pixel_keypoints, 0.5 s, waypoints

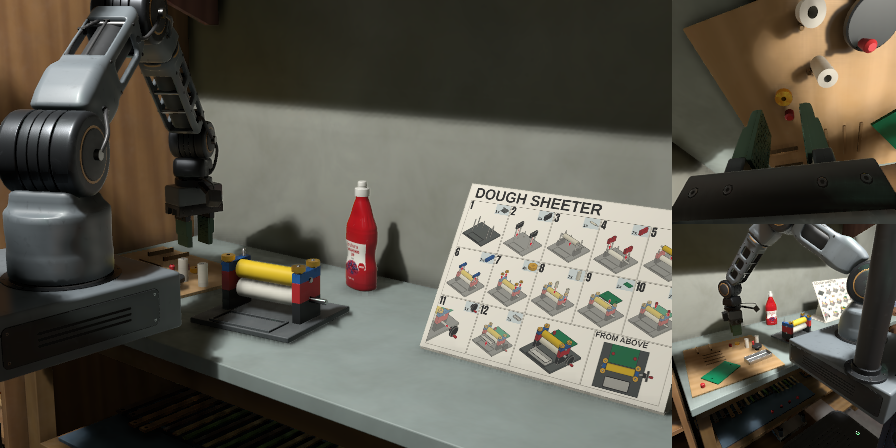R -267 27 1747, 0 98 21, -77 13 -63, 33. Base. Camera 483, 0 -98 -22

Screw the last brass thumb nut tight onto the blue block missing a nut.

R358466508371553509348561507 B500500500
